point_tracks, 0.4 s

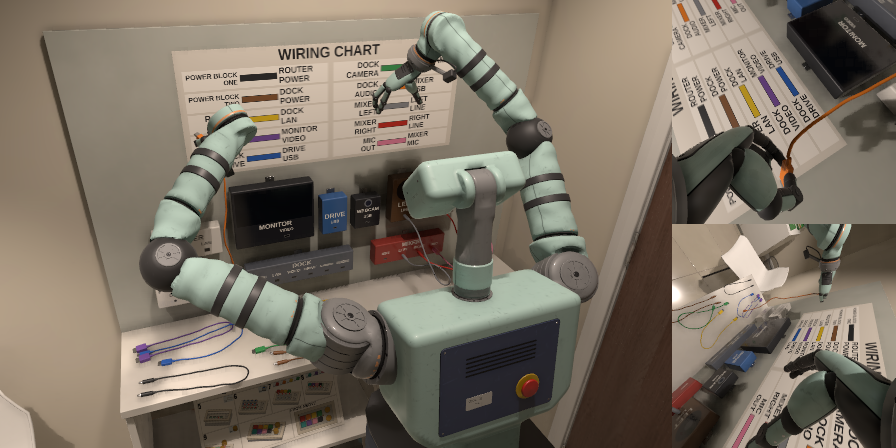R 149 -282 1174, 12 50 86, -98 19 3, 81, tips 13 -10 103, 18 89 104, 3 90 105. L -299 -187 1103, -85 13 51, -42 43 -80, 6, tips 15 -26 90, 15 -50 92, 5 -39 52. Base. Camera 921, 1 -88 -48
0: (397.3, 65.2, 1.071)
1: (418.6, 100.0, 1.173)
2: (376.9, 108.3, 1.175)
3: (0.013, -0.010, 0.103)
4: (0.018, 0.089, 0.104)
5: (0.003, 0.090, 0.105)
10: (241.3, 126.7, 1.041)
11: (197.3, 141.0, 1.093)
12: (204.7, 137.6, 1.113)
13: (0.015, -0.026, 0.090)
14: (0.015, -0.050, 0.092)
15: (0.005, -0.039, 0.052)
base: (0.000, 0.000, 0.000)

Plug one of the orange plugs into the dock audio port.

0: (397.3, 65.2, 1.070)
1: (418.7, 100.0, 1.172)
2: (376.9, 108.2, 1.174)
10: (241.1, 126.6, 1.040)
11: (198.0, 140.6, 1.094)
12: (203.7, 137.9, 1.110)
13: (0.016, -0.037, 0.085)
14: (0.017, -0.040, 0.086)
base: (0.000, -0.102, -0.001)
